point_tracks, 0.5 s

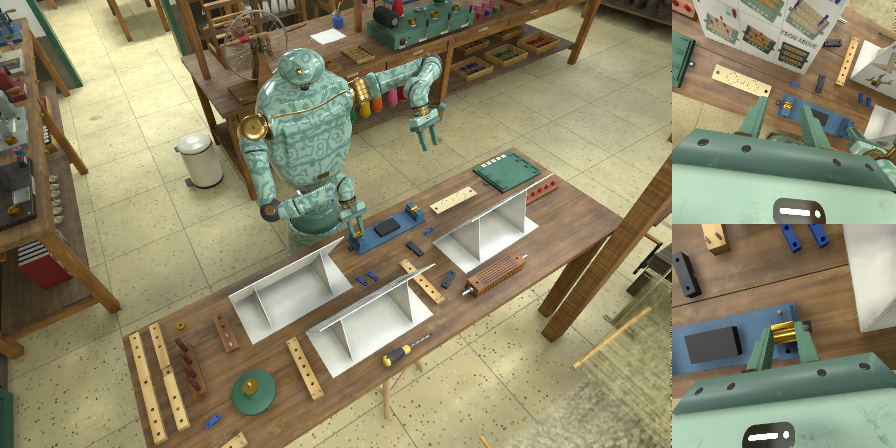R 86 34 1573, 29 87 40, -85 42 -31, 30. L 357 -300 1479, 33 85 40, -77 49 -41, 46. Base. Camera 1279, -6 -67 -74
0: (348.3, 204.9, 1.526)
1: (361.6, 228.8, 1.581)
2: (351.3, 234.1, 1.566)
10: (421.4, 113.2, 1.431)
11: (423.3, 147.4, 1.466)
12: (435.0, 140.3, 1.492)
base: (0.000, 0.000, 0.000)

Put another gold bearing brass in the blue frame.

0: (348.4, 207.1, 1.536)
1: (360.6, 231.2, 1.589)
2: (352.3, 235.5, 1.577)
10: (421.4, 113.2, 1.431)
11: (423.3, 147.3, 1.466)
12: (434.9, 140.3, 1.492)
